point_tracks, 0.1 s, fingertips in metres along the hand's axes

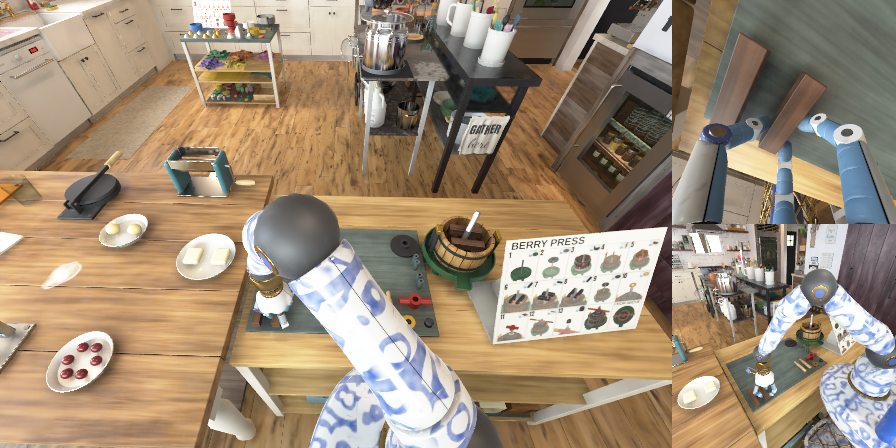R -158 256 805, 0 68 74, 100 3 -2, 32, tips 0 -25 147, 22 13 147, -18 11 147. Base. Camera 795, 0 -68 -74
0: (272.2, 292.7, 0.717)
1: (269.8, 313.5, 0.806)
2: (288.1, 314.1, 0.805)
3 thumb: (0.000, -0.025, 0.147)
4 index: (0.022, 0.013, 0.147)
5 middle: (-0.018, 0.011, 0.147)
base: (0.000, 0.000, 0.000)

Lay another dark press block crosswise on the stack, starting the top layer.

0: (272.2, 292.7, 0.717)
1: (275.4, 313.7, 0.805)
2: (282.5, 313.9, 0.805)
3 thumb: (0.000, 0.002, 0.132)
4 index: (-0.010, -0.006, 0.126)
5 middle: (0.011, -0.007, 0.125)
